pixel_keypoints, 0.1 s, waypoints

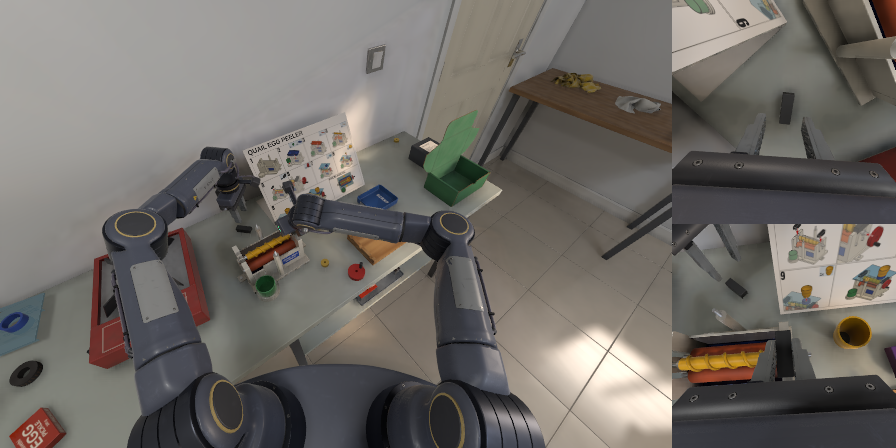R -143 1 807, -36 13 92, 81 -45 38, 19. L -329 -35 892, 0 64 77, -10 76 -64, 44. Base. Camera 1551, 0 -64 -77

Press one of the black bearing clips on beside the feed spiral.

R462490501449502503458496499 L394444500 B500500500
